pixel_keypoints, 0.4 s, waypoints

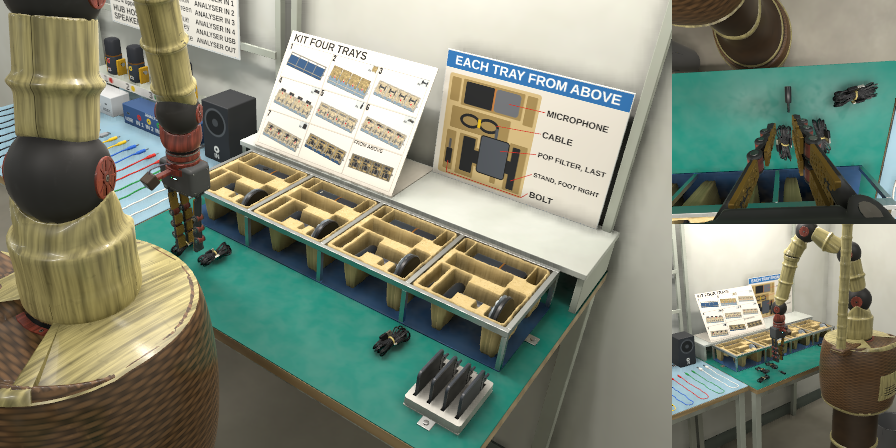R -296 30 1359, -3 85 53, -79 -35 51, 26. Base. Camera 825, 4 -85 -52

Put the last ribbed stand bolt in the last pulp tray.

R329467487341550487326537487 B500500500
